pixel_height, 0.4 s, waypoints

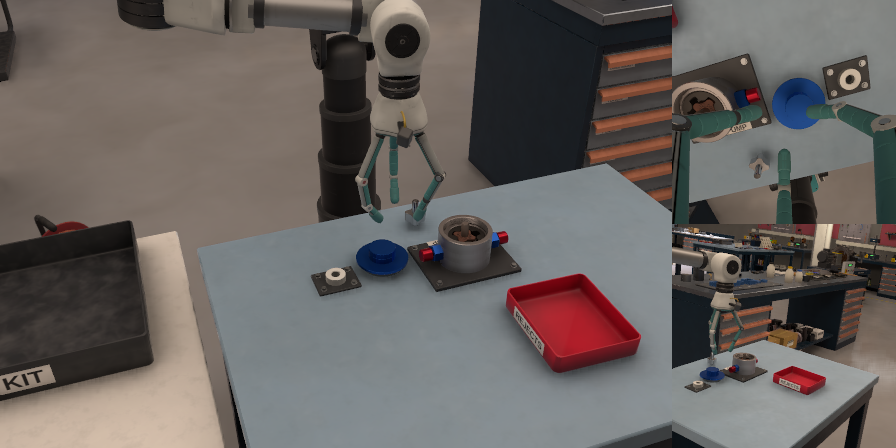R 77 619 946, 0 100 0, -88 0 47, 56, tips 0 -34 199, 30 17 199, -30 18 199. Camera 730, -2 56 83, 100 4 0

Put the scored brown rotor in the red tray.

R464207108501509500499t500500500i500500500m500500500
